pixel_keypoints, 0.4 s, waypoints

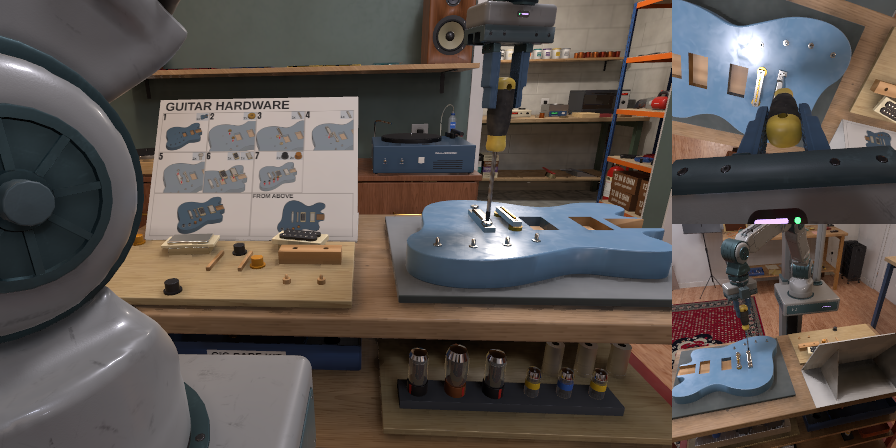R 239 -179 575, 1 95 30, -96 10 -26, 31. Camera 1134, -2 -95 -31

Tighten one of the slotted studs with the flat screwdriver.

R675174503664312523666313482
